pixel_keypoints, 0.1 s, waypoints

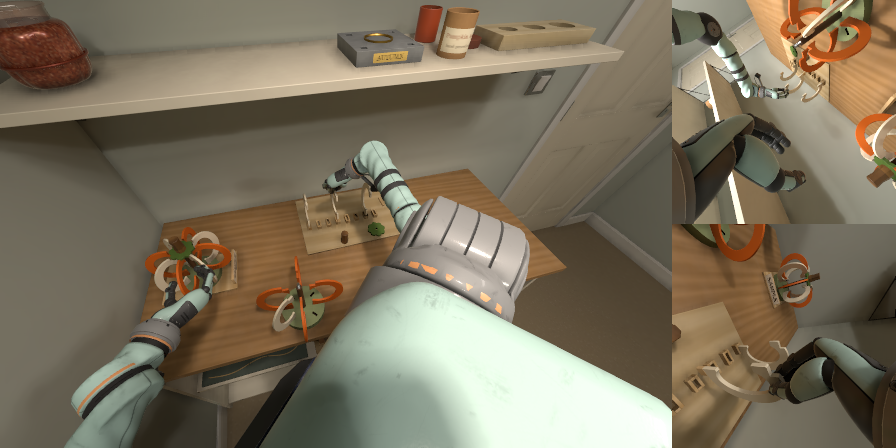R -8 -116 845, -13 22 97, -96 21 -18, 2, tips 12 31 105, 19 45 106, 3 46 105. L -293 109 492, -55 -44 71, -82 42 -38, 35, tips 12 -15 104, 18 -63 105, 3 -63 105. Base. Head -57 49. Camera 750, 0 -65 -76

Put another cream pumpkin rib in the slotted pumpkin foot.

R497435446493456452489456453t501512496i498492497m500497498 L361647500334593497368570502t500500500i500500500m500499501 B500500500 E503499
